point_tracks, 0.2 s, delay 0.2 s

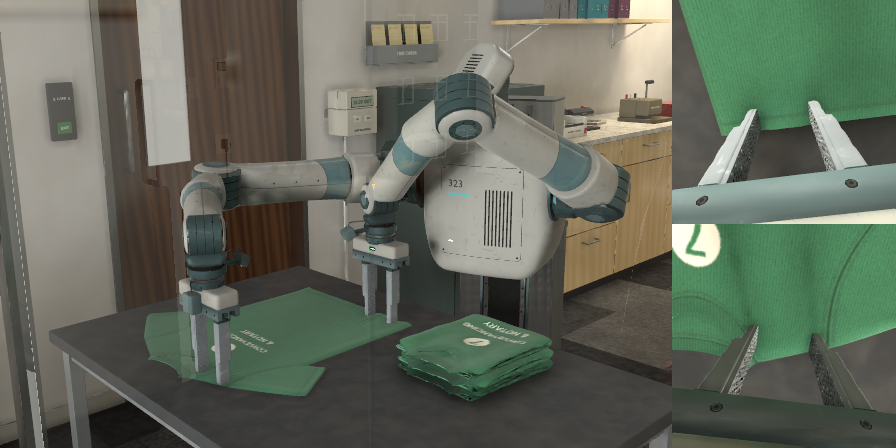R -227 270 1440, 2 97 24, 66 17 -73, 60. L 99 196 1718, 2 97 23, -67 -16 73, 57. Base. Camera 610, -2 -97 -23
0: (208.1, 307.8, 1.412)
1: (200.0, 362.9, 1.469)
2: (223.9, 376.1, 1.411)
10: (379.5, 259.6, 1.690)
11: (367.8, 307.8, 1.746)
12: (392.6, 316.4, 1.690)
base: (0.000, 0.000, 0.000)

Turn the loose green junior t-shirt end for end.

0: (208.3, 308.9, 1.413)
1: (201.1, 364.6, 1.468)
2: (222.6, 376.5, 1.415)
10: (379.4, 260.9, 1.690)
11: (368.6, 309.4, 1.745)
12: (391.9, 317.4, 1.692)
